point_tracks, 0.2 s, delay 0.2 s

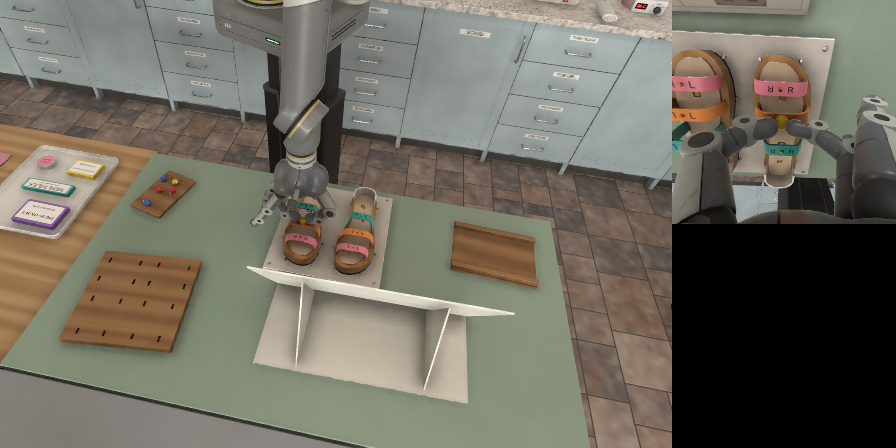R -78 -11 1023, -5 67 74, -98 -18 9, 8, tips 0 -19 158, 30 102 174, 0 12 160, -30 94 176. Base. Camera 847, 6 -66 -75
0: (300.6, 179.3, 0.934)
1: (306.9, 219.3, 1.022)
2: (294.9, 217.1, 1.024)
3: (0.000, -0.019, 0.158)
4: (0.030, 0.102, 0.174)
5: (0.000, 0.012, 0.160)
6: (-0.030, 0.094, 0.176)
base: (0.000, 0.000, 0.000)

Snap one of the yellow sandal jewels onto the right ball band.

0: (300.7, 183.1, 0.942)
1: (305.3, 222.1, 1.030)
2: (296.9, 220.6, 1.032)
3: (0.000, -0.014, 0.155)
4: (0.030, 0.108, 0.170)
5: (0.000, 0.004, 0.156)
